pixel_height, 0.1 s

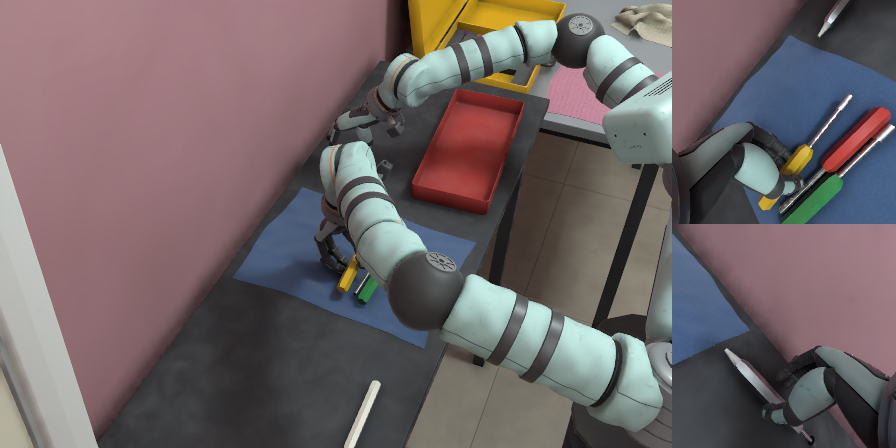R 37 951 1238, 0 100 0, -95 0 32, 32, tips 13 17 105, 18 61 106, 3 62 105. L 35 955 957, 45 86 -22, 78 -50 -37, 18, tips 14 -23 105, 18 -53 105, 3 -52 106. Base. Camera 978, 1 67 74, 100 -1 0

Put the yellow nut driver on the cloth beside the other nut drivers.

R350160014500500500489t500506500i500494500m500494500 L351262025500500500509t500505500i500495501m500493500 B500500500
